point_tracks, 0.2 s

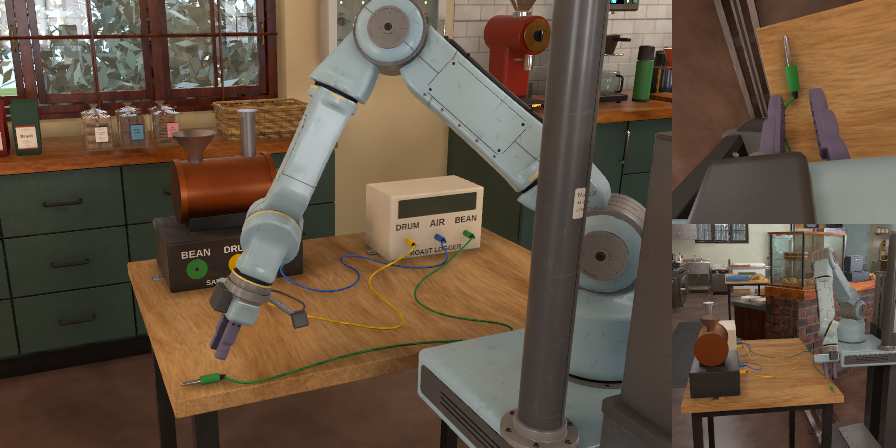R -170 187 1037, -40 91 11, -38 -27 89, 23. Camera 1344, 0 -95 -30
0: (252.1, 275.6, 1.024)
1: (224.2, 354.7, 1.018)
2: (217.5, 342.3, 1.056)

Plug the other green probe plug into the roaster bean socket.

0: (248.2, 285.9, 1.026)
1: (220.3, 364.9, 1.020)
2: (213.8, 352.2, 1.058)
